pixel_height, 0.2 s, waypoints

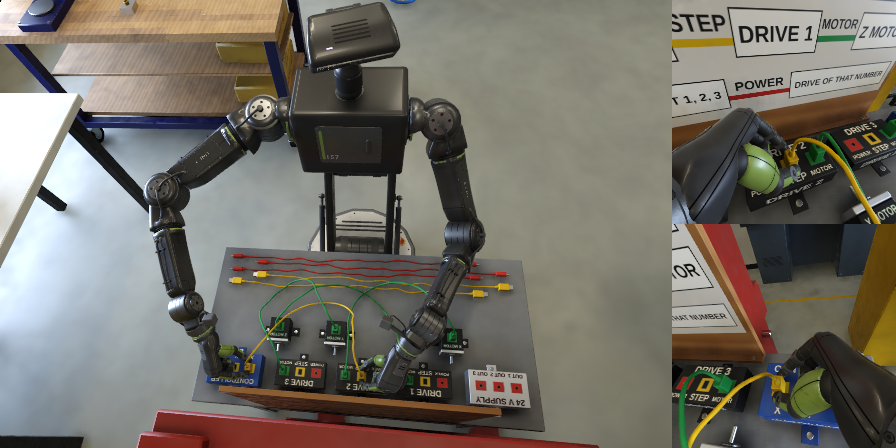R -315 1075 161, 69 72 -8, -24 11 -96, 8, tips 10 30 125, 16 60 126, 6 46 62, -10 43 56, -22 42 51. L -11 1082 137, -64 77 3, 12 6 99, 8, tips 18 -30 124, 15 -61 126, 7 -45 63, -10 -44 56, -22 -42 51. Base. Camera 1137, -7 88 47, 100 8 0

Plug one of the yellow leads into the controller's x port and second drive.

R245367061500500500510t502492500i499510499m500500502r500499502l500499501 L363375054500500500509t499507499i499491499m500500502r500501502l500501501
